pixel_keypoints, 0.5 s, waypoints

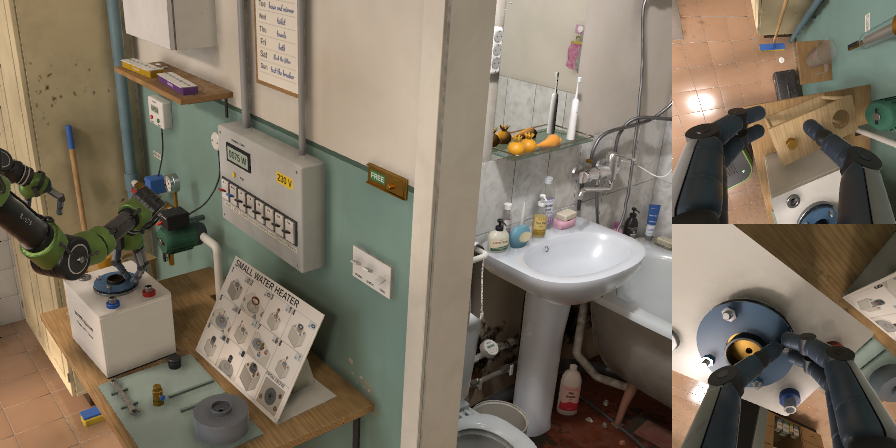R -573 145 2086, 0 92 40, 97 9 -20, 2, tips 0 -11 145, 12 6 145, -12 10 147. L -873 -30 2266, 10 73 68, 91 -34 23, 42, tips 0 30 146, 12 -28 146, -12 -29 147. Base. Camera 1207, 1 -92 -40

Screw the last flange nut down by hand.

R292518501298575502297578499t500518492i500489495m500486494 L199439500225478501202490500t500500499i500500500m500500500 B500500500
